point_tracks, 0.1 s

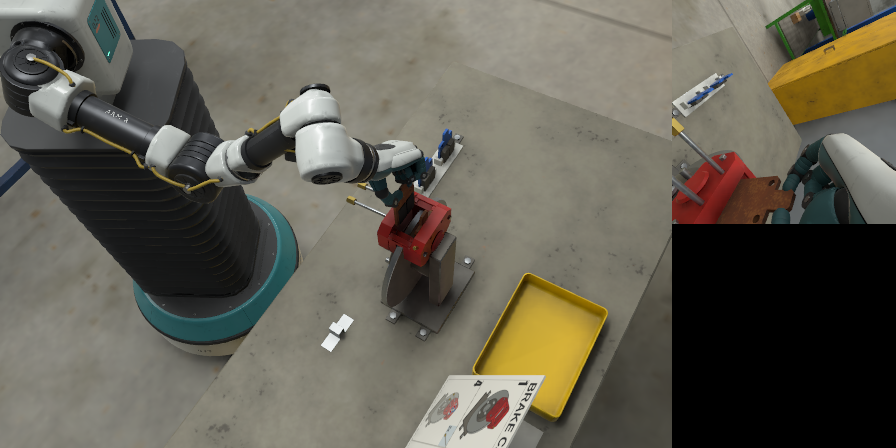R 118 -51 1028, 45 64 62, 55 -75 37, 6, tips 18 32 106, 18 61 108, 7 44 63, -10 42 57, -22 41 51. Base. Camera 1950, -13 -51 -85
0: (376.7, 139.7, 0.954)
1: (402.2, 197.8, 1.023)
2: (410.3, 186.4, 1.033)
3: (0.018, 0.032, 0.106)
4: (0.018, 0.061, 0.108)
5: (0.007, 0.044, 0.063)
6: (-0.010, 0.042, 0.057)
7: (-0.022, 0.041, 0.051)
base: (0.000, 0.000, 0.000)

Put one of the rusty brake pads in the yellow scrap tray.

0: (377.7, 121.2, 0.918)
1: (404.2, 182.6, 0.987)
2: (411.2, 173.9, 0.994)
3: (0.020, 0.049, 0.097)
4: (0.022, 0.043, 0.097)
5: (0.007, 0.045, 0.063)
7: (-0.021, 0.040, 0.051)
